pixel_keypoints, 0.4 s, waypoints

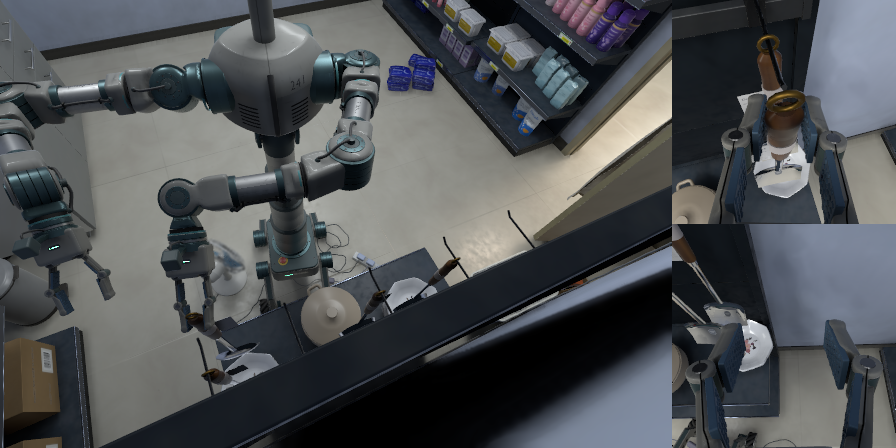R -464 142 624, 31 94 15, -91 34 -24, 60. L -247 173 597, 11 99 2, -99 11 -9, 26. Camera 1944, 6 -49 -87

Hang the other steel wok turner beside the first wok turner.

R224523500 L356561510358660511369658506
